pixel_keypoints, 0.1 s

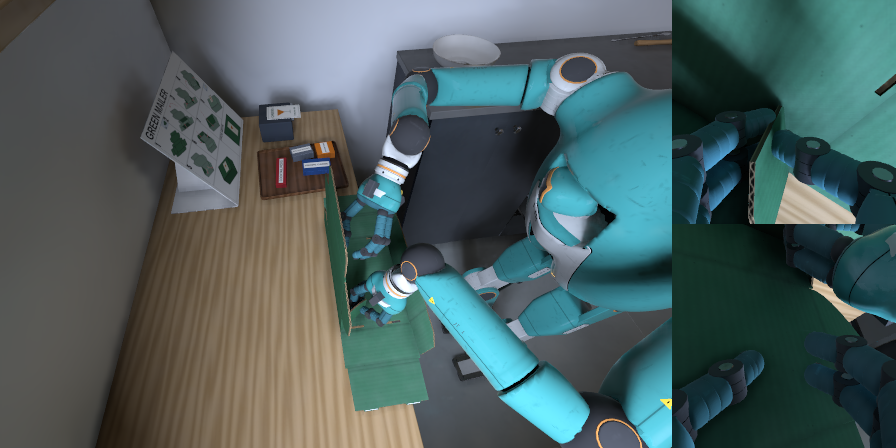R 35 44 621, -43 89 18, 68 45 -58, 26, tips 0 -22 146, 12 21 147, -12 21 147. L 61 193 706, -35 54 77, 57 77 -28, 0, tips 0 0 138, 12 -13 147, -12 -12 146. Base. Camera 1508, 0 -60 -80

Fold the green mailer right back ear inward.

R543452501506525504525544499t500500500i500500500m500500500 L550604521530638518524628519t500492497i500520491m500518492 B500500500
